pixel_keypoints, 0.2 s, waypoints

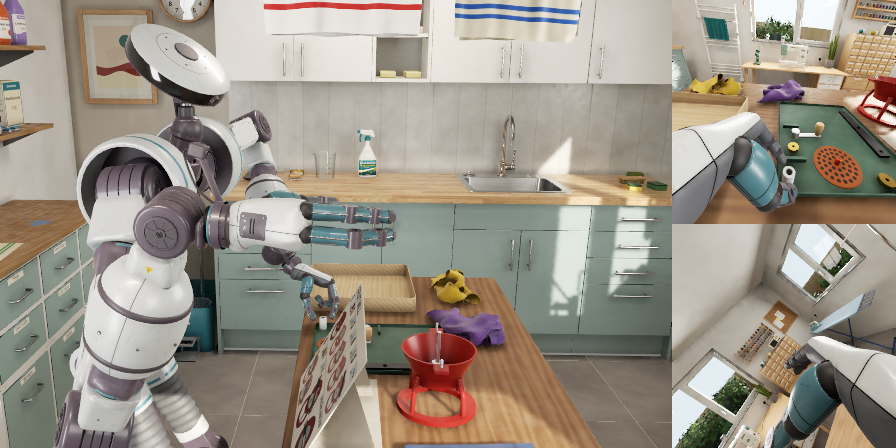R 25 -15 907, 87 -6 50, 50 20 -84, 119, tips 21 -14 152, 30 130 154, 6 130 155. L -41 270 1968, 12 93 -34, -98 5 -20, 20, tips 22 -30 153, 23 -86 155, 9 -55 93. Base. Camera 1612, 1 -97 -26

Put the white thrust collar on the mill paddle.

R438490500 L481579498478637498494636498t500499500i500501500m500500500 B500500500
